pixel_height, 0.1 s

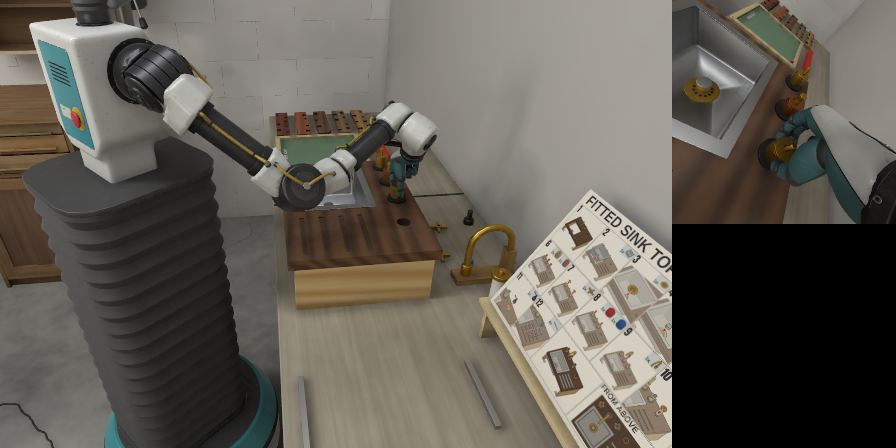R 171 601 1128, -1 100 -1, -5 1 100, 28, tips 14 25 124, 24 68 126, 6 68 125, -10 40 64, -21 39 57. Base. Camera 786, 0 54 84, 100 -1 0

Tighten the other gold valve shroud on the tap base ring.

R397187185501555500485t503521493i498489497m500491497r500500497l501500498 B500500500
